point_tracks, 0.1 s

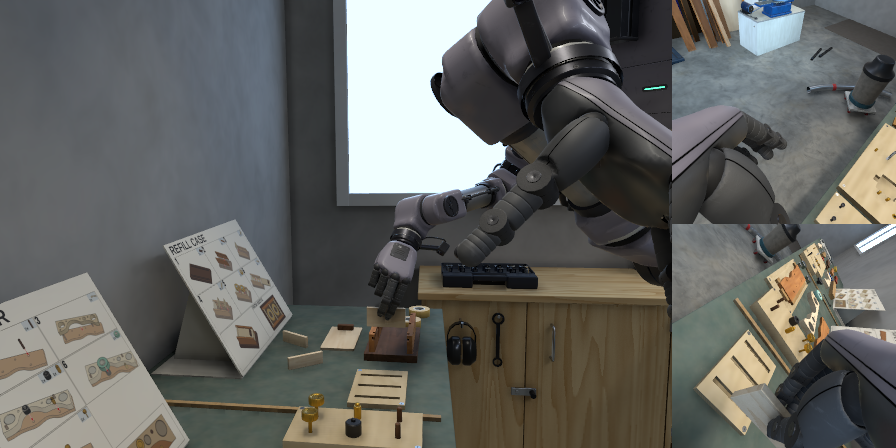R 101 174 1110, -35 93 14, -15 9 -98, 2, tips 14 38 124, 21 55 125, 5 55 125, -12 41 57, -27 39 52. L 128 33 298, -52 82 -24, -76 -31 57, 96, tips 15 12 123, 26 -105 124, 5 -106 125, -16 -106 122, -40 -102 103. Base. Camera 439, -2 -99 -13
0: (407.9, 254.9, 1.093)
1: (386.0, 308.6, 1.121)
2: (385.4, 311.3, 1.099)
3: (0.014, 0.038, 0.124)
4: (0.021, 0.055, 0.125)
5: (0.005, 0.055, 0.125)
6: (-0.012, 0.041, 0.057)
7: (-0.027, 0.039, 0.052)
10: (658.1, 112.2, 0.327)
11: (475.3, 247.4, 0.331)
12: (694.8, 330.0, 0.265)
13: (0.015, 0.012, 0.123)
14: (0.026, -0.105, 0.124)
15: (0.005, -0.106, 0.125)
16: (-0.016, -0.106, 0.122)
17: (-0.040, -0.102, 0.103)
base: (0.000, 0.000, 0.000)

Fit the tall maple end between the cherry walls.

0: (409.7, 254.0, 1.140)
1: (388.6, 306.0, 1.165)
2: (388.1, 308.1, 1.145)
3: (0.019, 0.068, 0.110)
4: (0.020, 0.038, 0.118)
5: (0.005, 0.040, 0.117)
6: (-0.012, 0.042, 0.056)
7: (-0.027, 0.040, 0.051)
10: (658.2, 112.2, 0.327)
11: (475.3, 247.3, 0.331)
12: (695.0, 329.9, 0.264)
